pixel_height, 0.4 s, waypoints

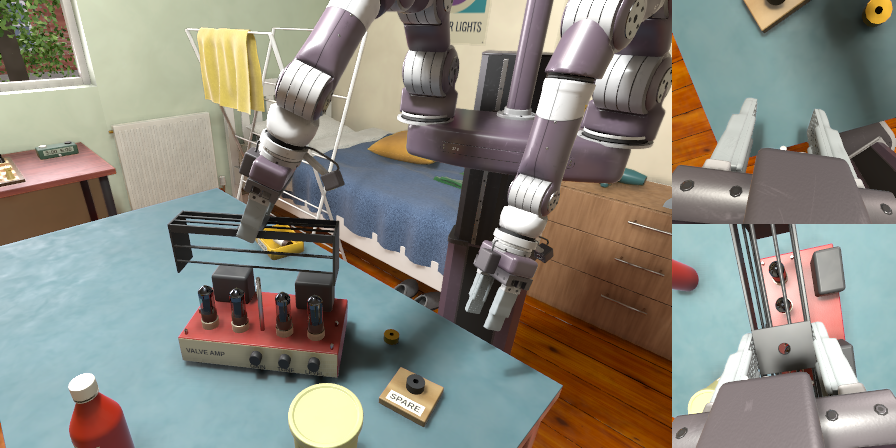R -128 293 580, -39 92 5, 14 0 99, 51. L 265 466 573, -28 93 -24, -23 17 96, 50. Base. Camera 573, 0 45 89, 100 -1 0

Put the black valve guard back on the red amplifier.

R256262209499500499479 L483314108 B500500500
